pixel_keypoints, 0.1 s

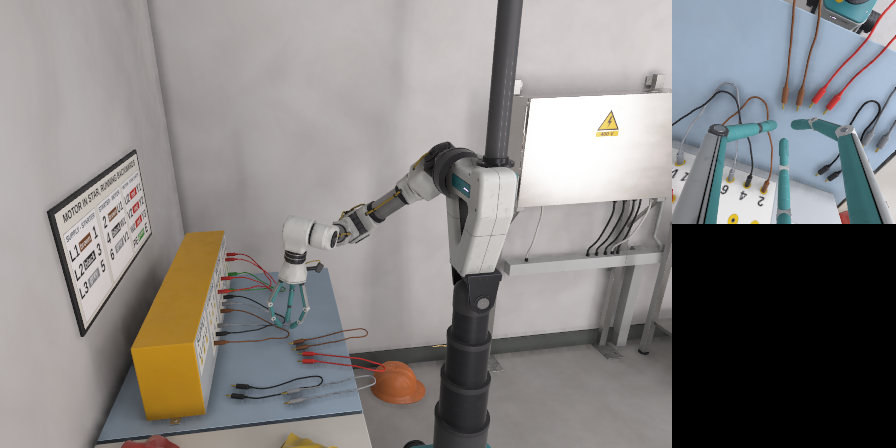R -143 284 1315, -15 92 36, -3 36 -93, 25, tips 0 -19 199, 17 9 199, -16 9 199. Base. Camera 1675, -3 -93 -36

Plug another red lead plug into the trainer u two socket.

R466610485467659482465670488t500500500i500500500m500500500 B500500500
